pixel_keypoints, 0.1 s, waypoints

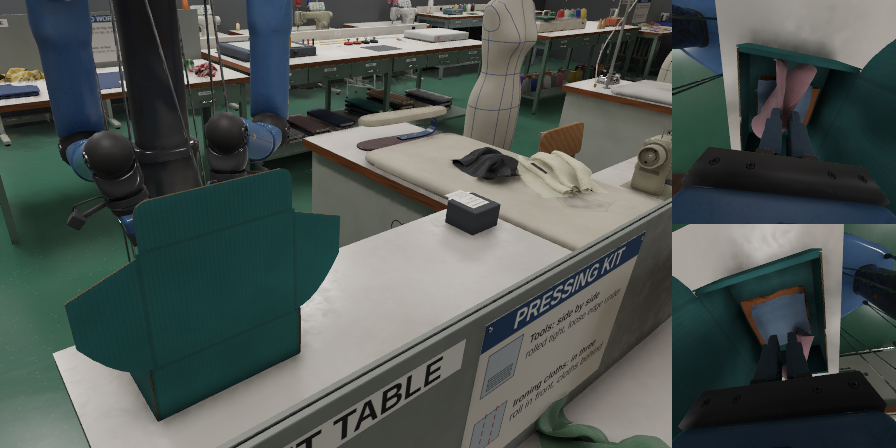R -332 78 942, 17 86 48, -54 -32 77, 13. L -210 41 1020, -4 94 33, 61 29 -74, 13. Base. Camera 724, 3 -89 -46

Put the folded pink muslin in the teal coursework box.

R291484507329573496321549531 L391442499396532504392526496 B500501500
